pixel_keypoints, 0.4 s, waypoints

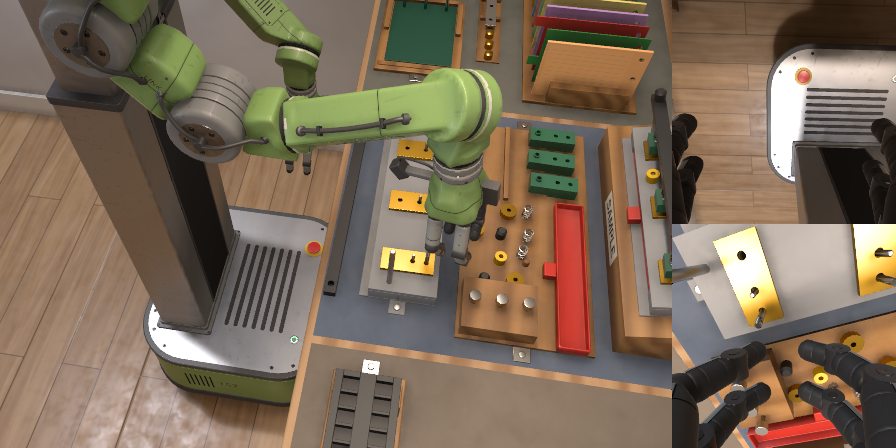R 170 23 931, 14 61 78, 41 -75 52, 23, tips 18 -20 145, 18 19 146, -18 19 146, -18 -19 146. L -67 -178 1438, 1 56 83, -16 82 -55, 126, tips 18 74 147, 18 -74 147, -18 -74 147, -18 74 147. Base. Camera 1692, -1 -56 -83

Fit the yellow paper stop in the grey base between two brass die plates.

R666434557664548530686520524t500499501i500503501m500503501r500497501 L466317500462415500475339500 B500500500
